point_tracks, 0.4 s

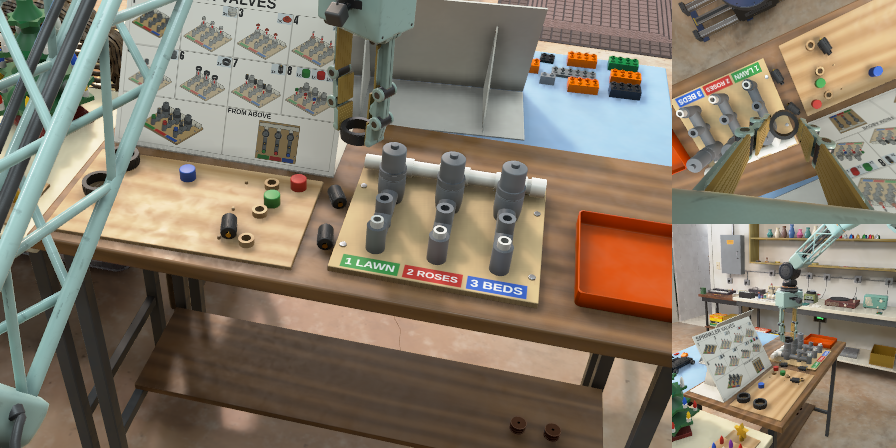R 35 -159 1293, -4 78 62, -72 -46 52, 53. Base. Camera 1662, 3 -77 -63
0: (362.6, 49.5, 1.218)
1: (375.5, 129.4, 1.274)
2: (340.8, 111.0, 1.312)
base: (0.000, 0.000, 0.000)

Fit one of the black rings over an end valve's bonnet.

0: (400.5, 57.2, 1.236)
1: (413.1, 133.4, 1.296)
2: (377.0, 118.8, 1.327)
